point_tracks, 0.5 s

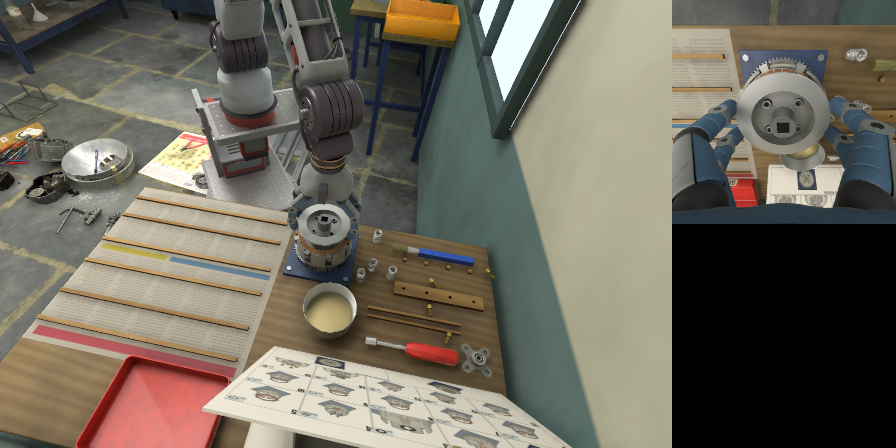R -23 -4 661, -6 66 75, 99 16 -6, 99, tips 19 -59 147, 18 57 147, -18 57 147, -18 -58 147. Camera 626, 5 -63 -77
0: (326.2, 176.1, 0.572)
1: (295.6, 216.5, 0.665)
2: (352.5, 225.7, 0.658)
3: (0.019, -0.059, 0.147)
4: (0.018, 0.057, 0.147)
5: (-0.018, 0.057, 0.147)
6: (-0.018, -0.058, 0.147)

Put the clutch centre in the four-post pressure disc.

0: (325.8, 178.6, 0.577)
1: (299.1, 218.7, 0.670)
2: (348.5, 227.2, 0.662)
3: (0.018, -0.051, 0.147)
4: (0.019, 0.045, 0.148)
5: (-0.017, 0.045, 0.148)
6: (-0.017, -0.045, 0.148)
